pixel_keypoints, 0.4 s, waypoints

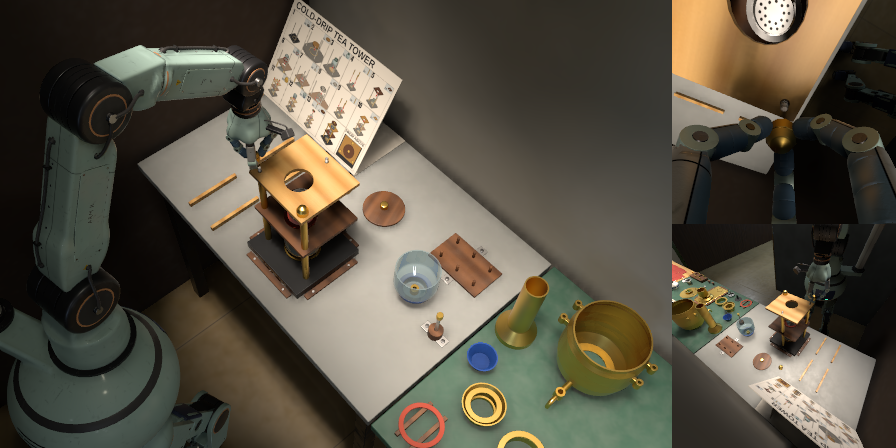R -179 -147 1539, -1 55 84, -82 48 -32, 20, tips 0 -19 145, 14 8 145, -15 9 145. Base. Camera 2256, 1 -56 -83

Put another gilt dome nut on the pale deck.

R413343500424395498414403501t500515493i482490489m517490490
